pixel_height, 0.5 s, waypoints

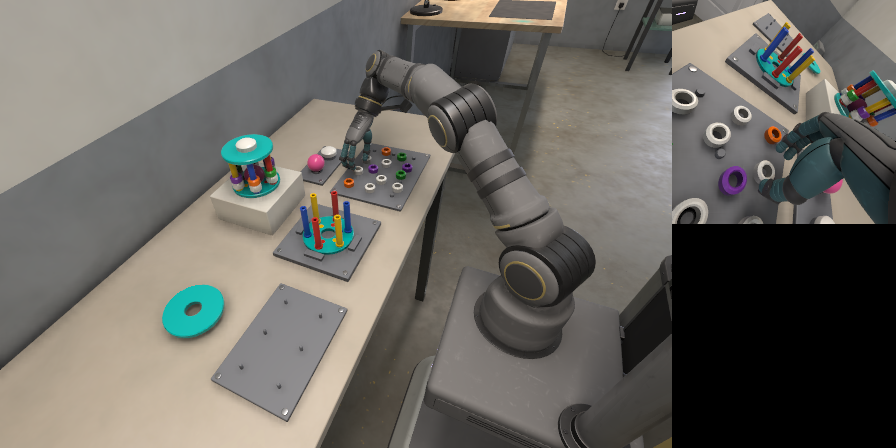R 21 500 752, 0 100 0, -69 0 -72, 35, tips 13 15 104, 17 63 105, 3 64 105. Base. Camera 545, -5 68 73, 100 7 0

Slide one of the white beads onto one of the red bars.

R358168022500500500484t500508500i500492500m500491500 B500500500
